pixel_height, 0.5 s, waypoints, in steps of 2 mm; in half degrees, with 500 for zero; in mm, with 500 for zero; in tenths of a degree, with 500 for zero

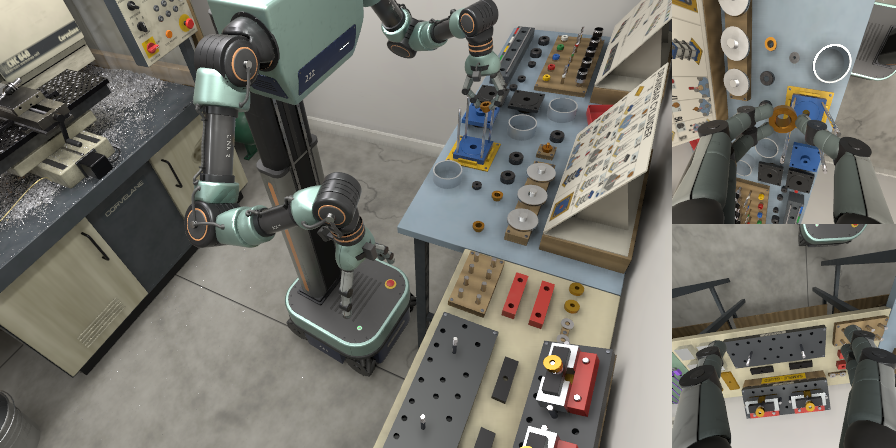R -54 769 524, 11 99 -5, 57 -2 82, 126, tips 0 -75 146, 12 74 147, -12 74 147. L 300 778 1093, 13 98 -12, -89 17 42, 23, tips 0 21 145, 12 -19 146, -12 -18 146. Base. Camera 1866, -11 74 66, 99 15 0

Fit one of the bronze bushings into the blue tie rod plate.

R366281549500500500500 L478090538515507515485t500490497i500509497m500506498 B500500500
